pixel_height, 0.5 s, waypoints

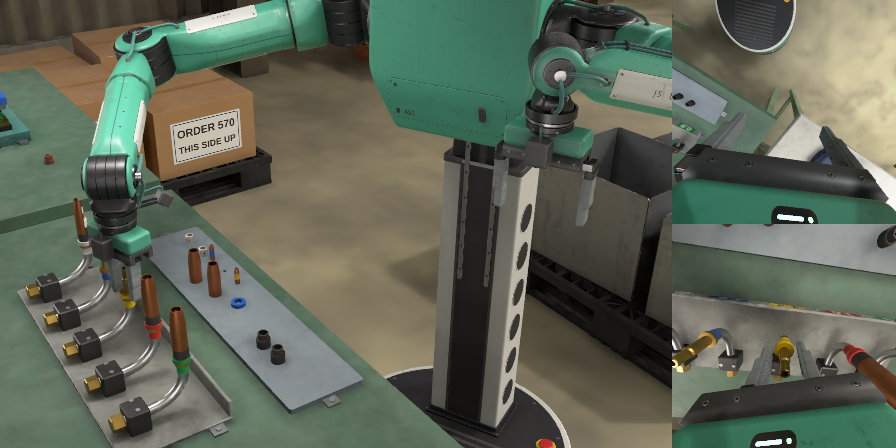R -364 780 1234, 0 100 0, 78 -1 -63, 36. L 286 553 1086, 0 100 0, 85 0 -52, 110. Base. Camera 884, 0 47 88, 100 1 0

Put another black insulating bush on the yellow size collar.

R125281116500500500500 L539205331 B500500500
